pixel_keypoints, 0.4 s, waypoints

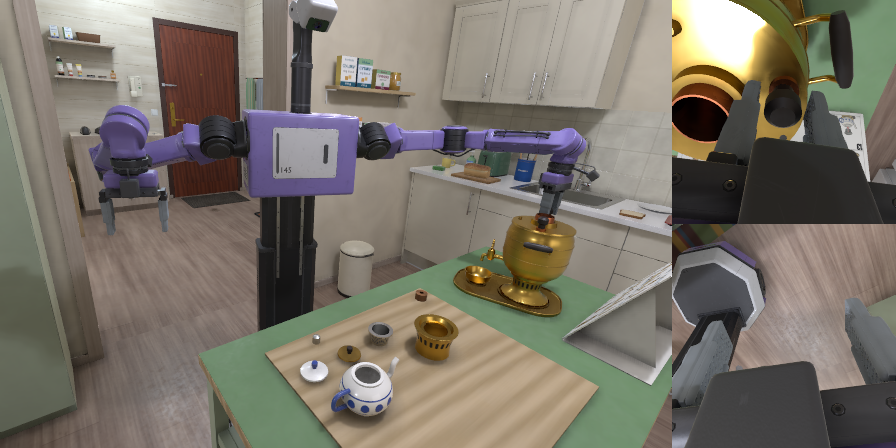R -436 6 778, -6 94 34, -94 6 -34, 94. L 673 -41 1114, -6 94 34, 84 -13 52, 38. Base. Camera 578, 6 -94 -34

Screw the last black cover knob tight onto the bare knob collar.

R296423500 L720424500706476510714484489
